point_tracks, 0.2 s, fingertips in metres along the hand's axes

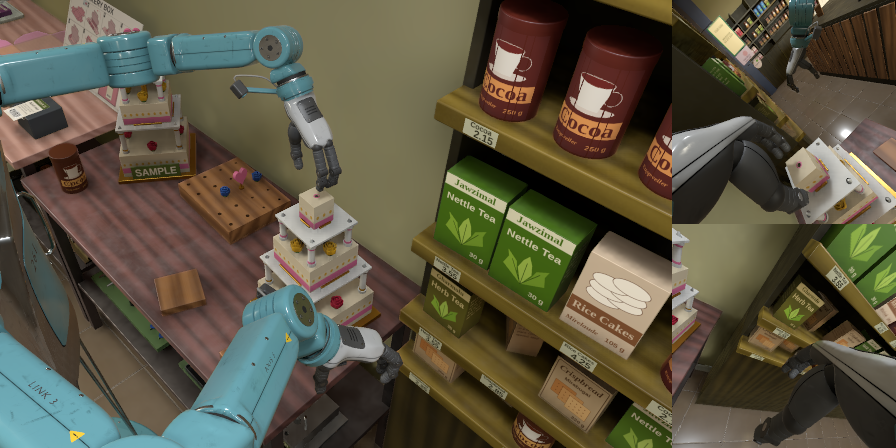R 24 225 843, -3 73 68, 96 -18 24, 80, tips 15 -1 125, 21 94 126, 4 94 125. L -44 -92 1027, -2 73 68, -65 -53 55, 57, tips 15 -11 124, 24 -82 125, 7 -83 125. Base. Camera 1007, 3 -73 -68
0: (356.1, 327.2, 0.761)
1: (318.5, 385.1, 0.831)
2: (383.3, 368.6, 0.855)
3 thumb: (0.015, -0.001, 0.125)
4 index: (0.021, 0.094, 0.126)
5 middle: (0.004, 0.094, 0.125)
10: (309.8, 114.0, 0.945)
11: (297.2, 161.6, 1.048)
12: (323.9, 182.4, 1.006)
13 thumb: (0.015, -0.011, 0.124)
14 index: (0.024, -0.082, 0.125)
15 middle: (0.007, -0.083, 0.125)
base: (0.000, 0.000, 0.000)

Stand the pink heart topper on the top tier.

0: (355.9, 326.3, 0.761)
1: (318.4, 384.4, 0.831)
2: (383.1, 367.9, 0.855)
5 middle: (0.004, 0.095, 0.125)
10: (296.2, 102.6, 0.980)
11: (285.1, 149.8, 1.083)
12: (310.9, 169.2, 1.042)
14 index: (0.024, -0.083, 0.125)
